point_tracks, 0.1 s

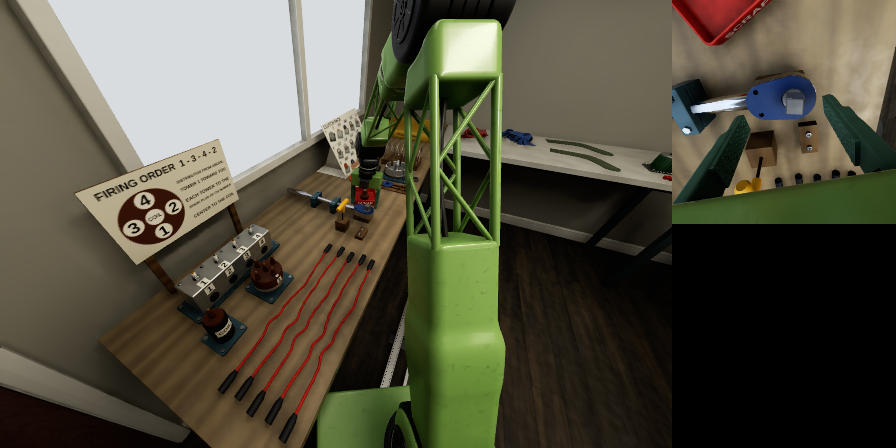R 116 -84 918, 0 77 64, 93 23 -28, 85. Base. Head -4 40. Camera 605, 0 -77 -64
0: (365.9, 176.1, 0.842)
1: (351.1, 199.9, 0.933)
2: (375.9, 205.2, 0.904)
base: (0.000, 0.000, 0.000)
head: (-0.072, 0.693)

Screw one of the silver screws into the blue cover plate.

0: (366.1, 176.2, 0.822)
1: (353.2, 202.8, 0.901)
2: (373.7, 203.5, 0.897)
